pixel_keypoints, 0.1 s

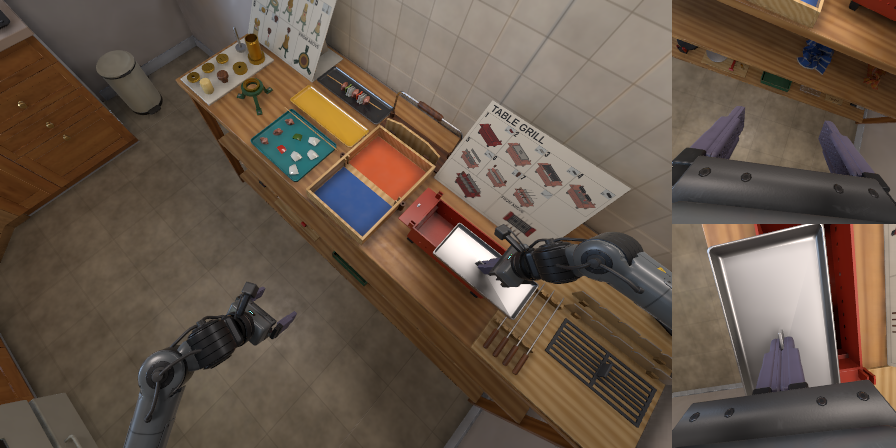R 396 114 768, -17 19 97, 70 -67 25, 4. L -152 203 728, 36 -8 93, 81 52 -27, 94. Base. Head -2 69. Camera 934, 0 -36 -93

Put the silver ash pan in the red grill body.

R684555502647563503650556500 L407648500 B500500500
